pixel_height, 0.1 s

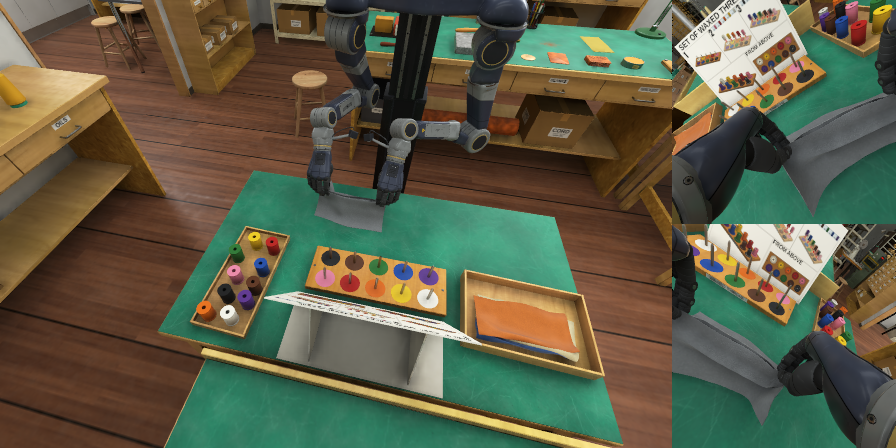R -26 749 774, 11 99 -5, -22 -2 -97, 0, tips 13 46 122, 18 57 125, 3 57 125, -13 52 122, -27 54 110. L 148 750 729, -12 99 1, 22 2 98, 0, tips 15 -45 122, 16 -59 126, 3 -57 125, -12 -51 121, -27 -53 109. Base. Camera 836, 0 77 64, 100 0 0

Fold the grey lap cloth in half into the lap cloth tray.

R327184109499500500500t506525485i502480492m501492497r500500500l500501500 L379194108499500500500t504474486i504521491m501509496l500499500 B500500500
